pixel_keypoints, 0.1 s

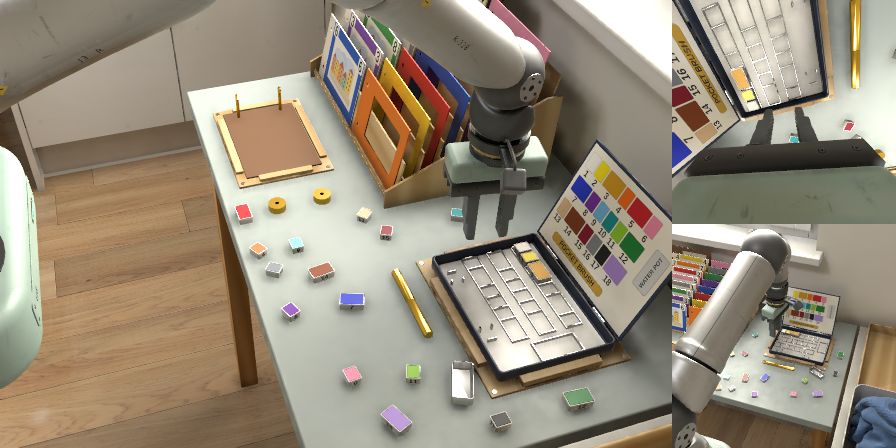R 188 3 999, 2 74 68, -99 9 -7, 30. Base. Camera 726, 0 -74 -67

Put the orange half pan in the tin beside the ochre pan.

R616388501628502498588501503 B500500500
